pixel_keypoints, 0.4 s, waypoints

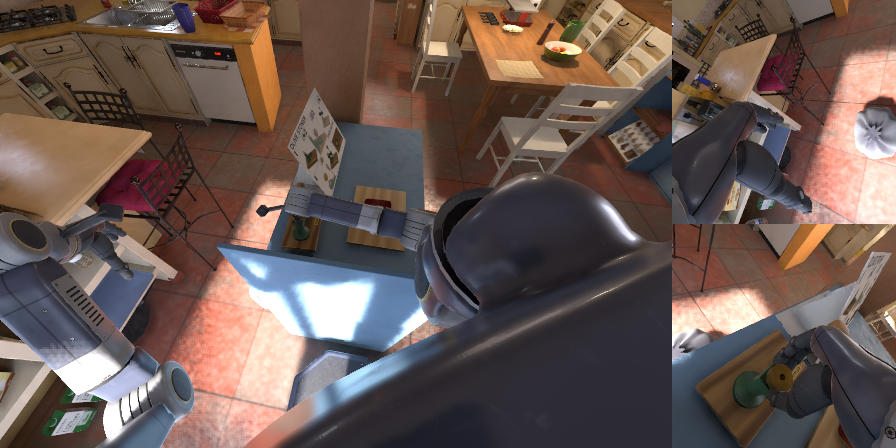R -132 -25 825, 0 57 82, -26 -79 55, 29, tips 16 25 124, 24 69 125, 6 69 125, -10 43 56, -22 42 51. L -452 62 506, 0 56 83, 58 67 -46, 96, tips 15 12 123, 21 -106 124, 4 -106 125, -13 -107 122, -28 -104 102. Base. Head -36 56. Camera 1662, 0 -56 -83

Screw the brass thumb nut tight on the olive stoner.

R456453500458492508465483494t501513497i500495499m500492498r500500500l500500500 L235493500292573500283514500 B500500500 E500500
